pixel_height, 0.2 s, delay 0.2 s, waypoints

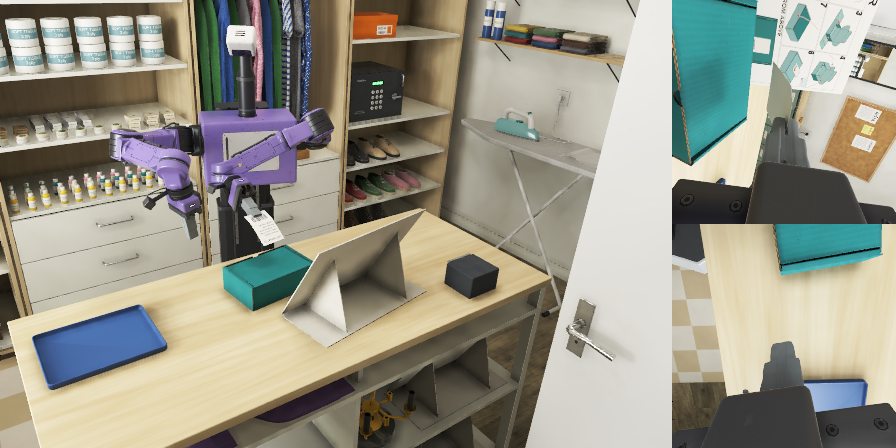R -373 709 1374, 12 99 11, 69 0 -73, 0. L -216 714 1520, 57 34 -74, 24 -94 -25, 0. Base. Camera 923, 2 44 90, 100 -4 0

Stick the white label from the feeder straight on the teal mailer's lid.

R192233213500501501501 L255214209500501500501 B498500486
